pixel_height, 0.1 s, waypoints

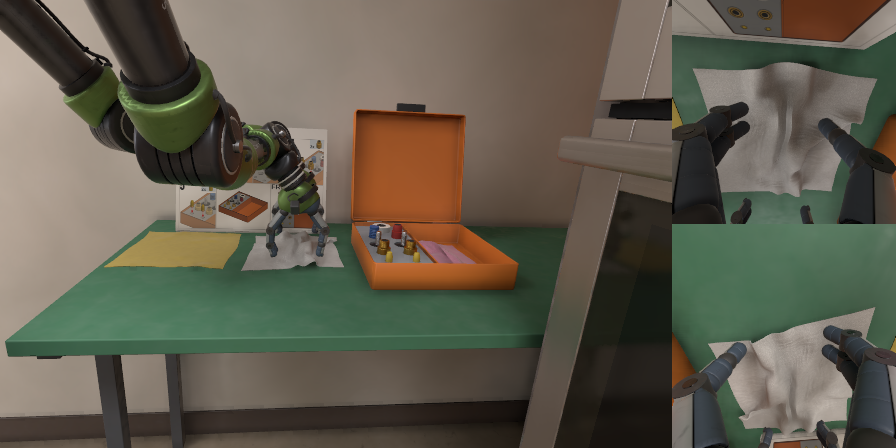R -73 298 823, -1 100 0, -100 -1 -8, 84, tips 0 -51 146, 12 51 147, -12 50 147. L -89 298 997, -1 100 2, 100 1 8, 77, tips 0 47 146, 12 -46 146, -12 -46 147. Base. Camera 343, 1 27 96, 100 -5 0

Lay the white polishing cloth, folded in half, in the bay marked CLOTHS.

R297246046500501500478t500510500i500492500m500492500 L296224047500500500486t500489499i500509500m500509500 B500500500
